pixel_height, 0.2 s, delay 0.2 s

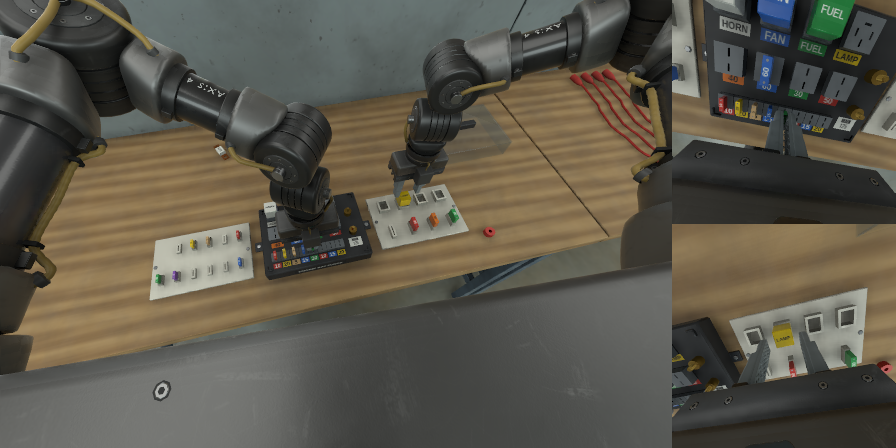R 175 535 389, 0 100 0, 97 0 22, 42. L -53 535 244, 0 100 0, 97 0 23, 4. Base. Camera 604, 0 88 48, 100 0 0

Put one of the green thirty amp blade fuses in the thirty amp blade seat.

R406189069 L311244062500501500496 B500500500
